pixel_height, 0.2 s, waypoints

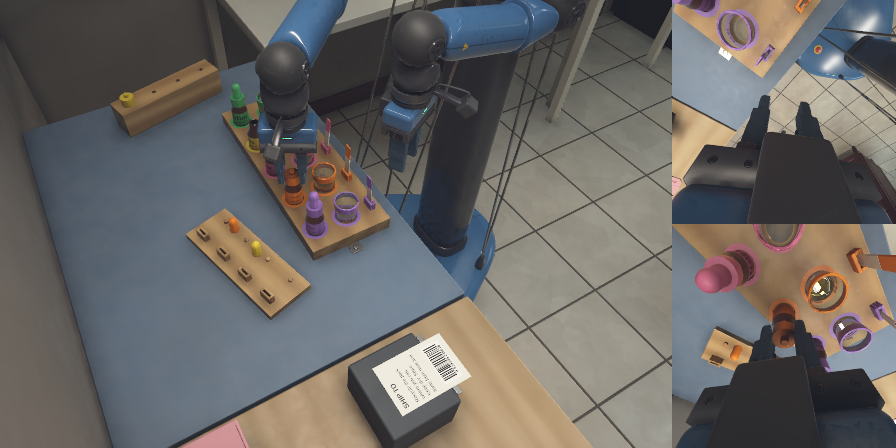R -79 701 691, 0 100 0, 100 0 0, 27. L 115 647 682, 0 100 0, 53 0 85, 35. Base. Camera 792, 0 77 63, 100 0 0

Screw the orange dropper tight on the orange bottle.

R291174089500500501512 L402155144500500500500 B500500500
